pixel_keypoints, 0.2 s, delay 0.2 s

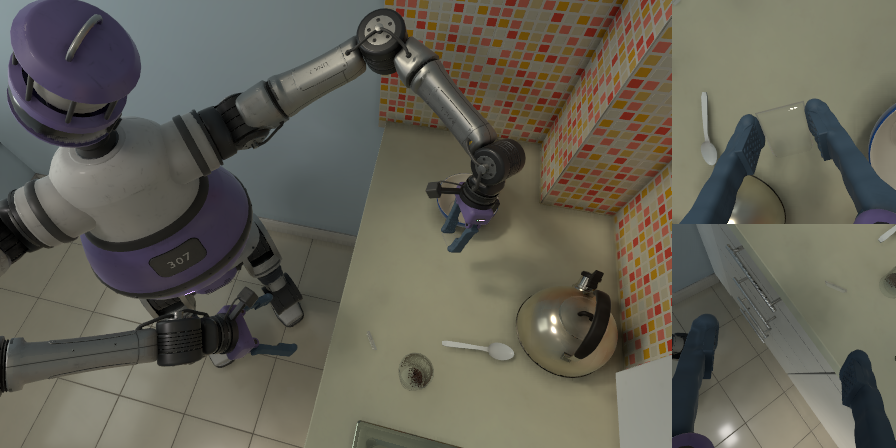R -117 198 825, 63 6 78, 48 76 -45, 100. L 247 27 884, -17 65 74, -10 -76 64, 36. Camera 952, -6 -48 -87

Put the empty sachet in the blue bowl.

R390660500428608502454690499 L646409556625447557631474570
